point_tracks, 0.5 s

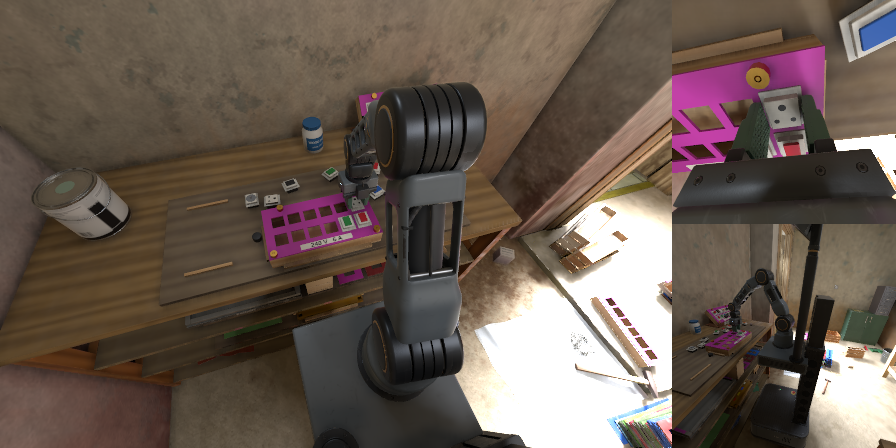R 59 -70 777, 0 58 82, 96 -23 16, 37. Base. Camera 677, 0 -57 -82
0: (357.7, 168.6, 0.679)
1: (345.8, 201.2, 0.772)
2: (364.1, 196.9, 0.781)
base: (0.000, 0.000, 0.000)

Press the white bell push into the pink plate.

0: (363.6, 159.4, 0.665)
1: (350.8, 193.6, 0.759)
2: (369.4, 189.4, 0.768)
